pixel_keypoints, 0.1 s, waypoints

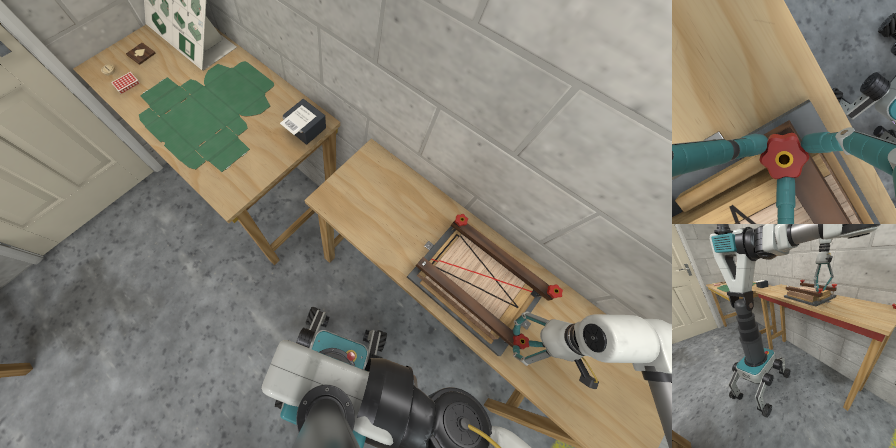R 478 301 806, 0 37 93, -97 -22 9, 30, tips 0 -21 198, 19 12 199, -17 12 199. Base. Head 20 69. Camera 1787, -1 -37 -93

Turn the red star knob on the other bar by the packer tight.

R713671498694691489674656508t500542481i451469471m546466470 B500500500
